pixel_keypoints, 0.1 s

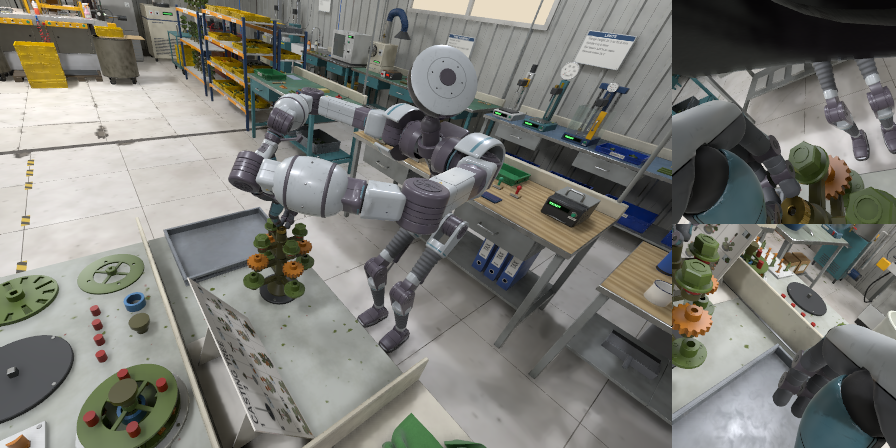R -288 -158 1233, -12 82 57, -57 41 -71, 50, tips 21 23 153, 34 93 154, 9 93 154. L -174 2 997, -13 80 58, -51 45 -73, 0, tips 9 -57 146, 34 -73 154, 9 -71 152. Base. Camera 1643, 12 -81 -57

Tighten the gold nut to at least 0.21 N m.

R427397499434435502419444495t500500500i500500500m500500500 L445454498443504498447499498t514488496i498513495m499510496
